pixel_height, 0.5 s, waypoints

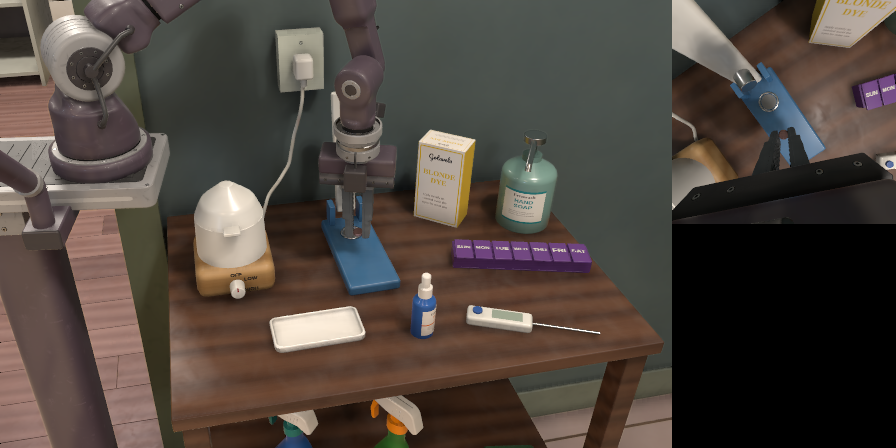R 34 626 937, 2 100 9, 99 -1 -14, 15. Camera 698, 0 55 83, 100 0 0

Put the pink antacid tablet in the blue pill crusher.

R352219054504504500495
